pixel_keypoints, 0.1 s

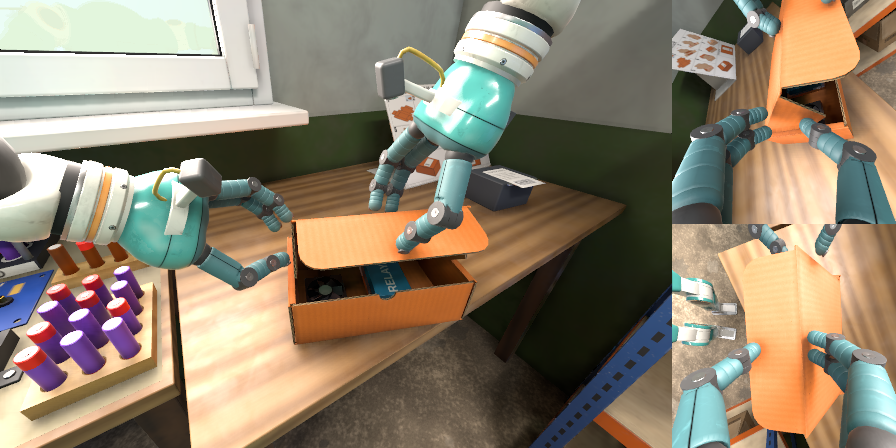R 65 -6 280, -36 77 52, -15 -60 79, 52, tips 0 -35 145, 12 34 146, -12 35 146. L -71 17 311, 67 20 72, 12 92 -37, 32, tips 0 26 146, 12 -26 146, -12 -21 145. Base. Head 0 31. Camera 308, 0 -86 -51

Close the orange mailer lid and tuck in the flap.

R619330493564526508544469493t500500501i500500500m500499500 L291478476418548479417481486t500499500i500500500m500496501 B500500500 E500500
